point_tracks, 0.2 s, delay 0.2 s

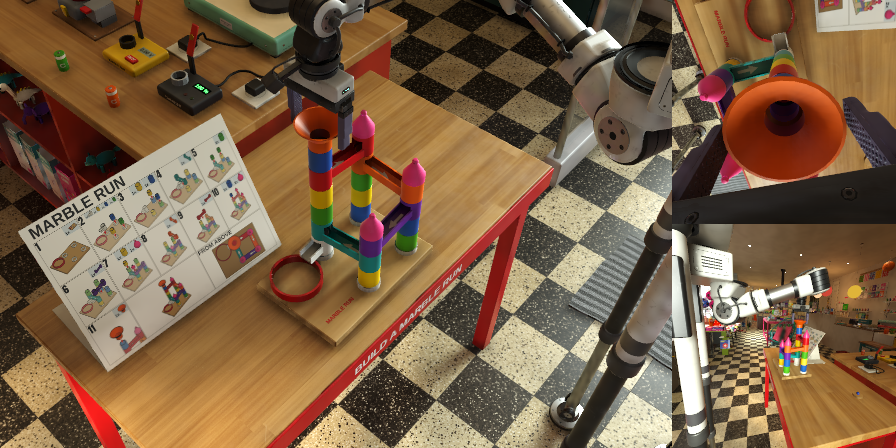R -27 -162 1215, 0 66 75, -76 -49 43, 95. Base. Camera 1145, 0 -67 -74
0: (317.3, 67.9, 1.125)
1: (344.8, 141.8, 1.190)
2: (293.6, 112.4, 1.240)
base: (0.000, 0.000, 0.000)

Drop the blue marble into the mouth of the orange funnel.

0: (317.8, 60.6, 1.117)
1: (346.0, 135.6, 1.182)
2: (293.3, 105.6, 1.233)
